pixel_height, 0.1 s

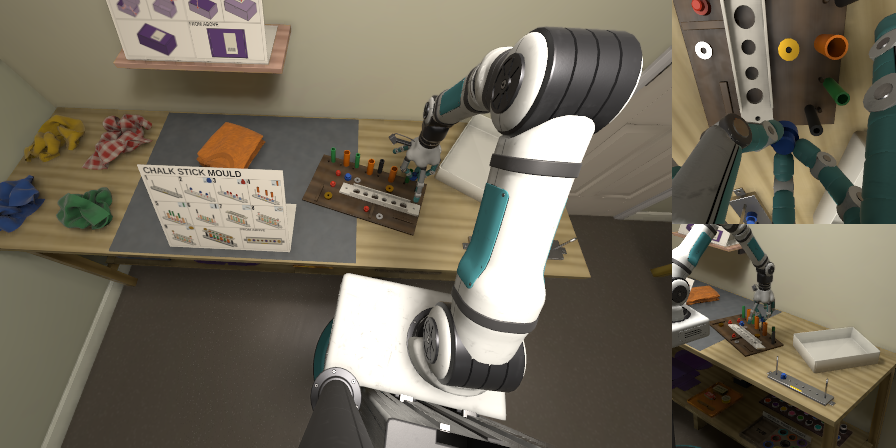R 259 735 541, -1 100 0, 97 0 24, 15, tips 0 -15 147, 100 -32 140, 9 13 147, -10 13 147, -96 -31 141. Base. Head 12 64. Camera 895, 0 90 44, 100 0 0

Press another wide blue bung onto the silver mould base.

R430176174500483499485t500508496i501500500m495494496r505494496l506502503 E500500
